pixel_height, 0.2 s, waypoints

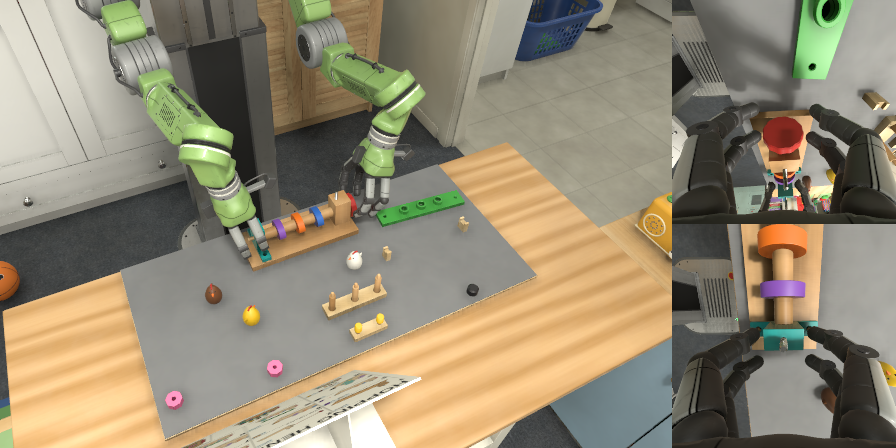R -159 808 676, 16 98 8, 45 0 -89, 53, tips 18 -34 147, 18 34 147, -18 34 146, -18 -34 146. L 63 811 782, -27 94 -19, 40 -7 -91, 55, tips 18 36 147, 18 -36 146, -18 -35 146, -18 36 146. Base. Camera 869, 2 75 66, 100 -2 0

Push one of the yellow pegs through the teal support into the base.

R246226090500500500501t500499500i500500500m500500500r500500500 L358189091500500500478t500488500i500512500m500512500r500488500 B500500500
